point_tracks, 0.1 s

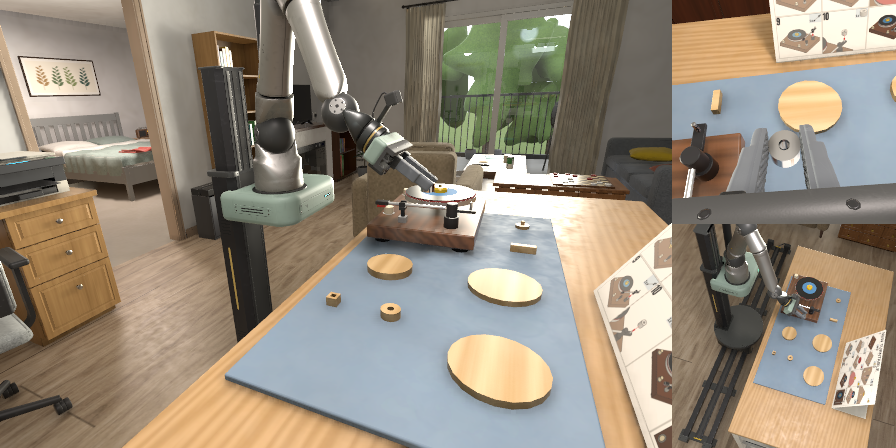R 175 -81 691, 74 64 -18, -47 31 -83, 25. Base. Camera 343, -4 -94 -33
0: (378.4, 142.7, 0.713)
1: (429.6, 178.2, 0.710)
2: (423.6, 183.2, 0.672)
base: (0.000, 0.000, 0.000)

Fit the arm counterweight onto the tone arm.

0: (397.3, 140.6, 0.731)
1: (446.3, 175.5, 0.726)
2: (445.0, 177.6, 0.708)
